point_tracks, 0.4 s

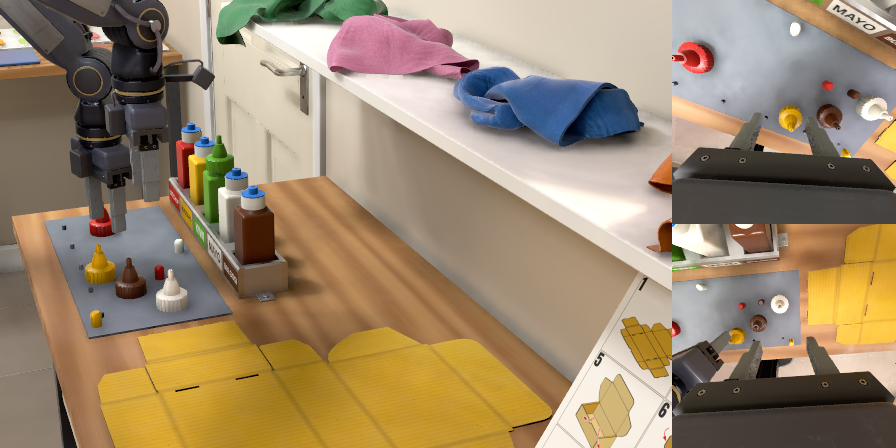R -260 -54 1416, -1 93 37, 38 35 -86, 60. L -350 -10 1584, 0 92 38, 64 29 -71, 60. Base. Camera 678, 0 -93 -37
0: (138.9, 97.8, 1.371)
1: (138.3, 174.3, 1.450)
2: (151.1, 192.6, 1.382)
10: (99.8, 141.4, 1.539)
11: (119.3, 224.0, 1.556)
12: (93.8, 209.0, 1.612)
base: (0.000, 0.000, 0.000)

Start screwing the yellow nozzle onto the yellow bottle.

0: (139.1, 97.3, 1.372)
1: (138.5, 173.9, 1.451)
2: (151.1, 192.1, 1.382)
10: (89.0, 153.9, 1.516)
11: (109.6, 237.4, 1.533)
12: (82.7, 222.6, 1.587)
